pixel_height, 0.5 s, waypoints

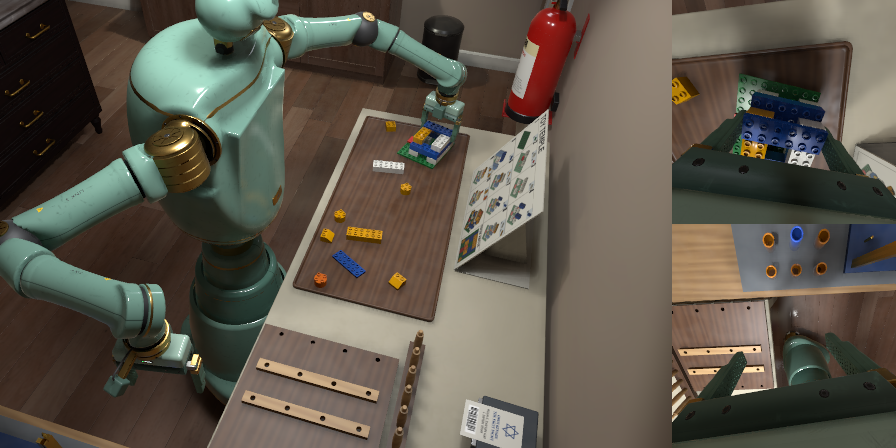R -273 865 458, 0 100 0, -99 0 11, 110. L 351 1023 1416, -2 100 3, 82 3 -57, 95. Base. Camera 1091, 2 72 70, 100 -2 0

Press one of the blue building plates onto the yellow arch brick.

R165380225 L437130069500500500515 B500500500
